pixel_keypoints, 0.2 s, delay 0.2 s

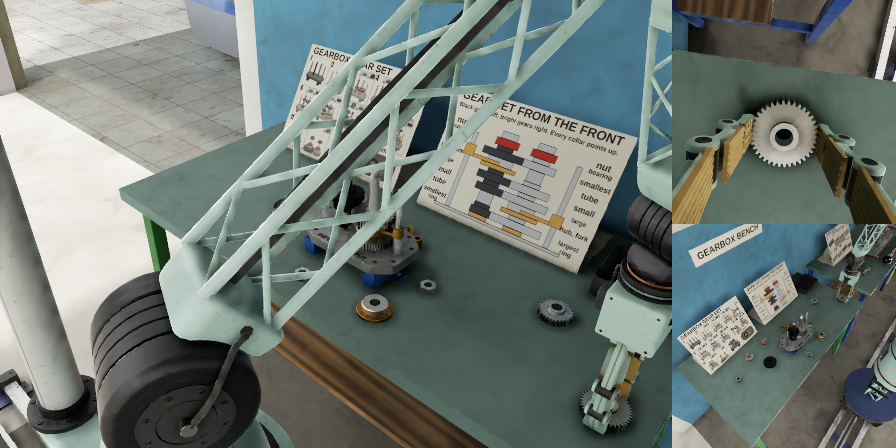R 435 282 970, 0 84 55, -68 40 -61, 74. Camera 798, 0 -83 -55

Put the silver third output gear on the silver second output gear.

R782636491772700489750743495
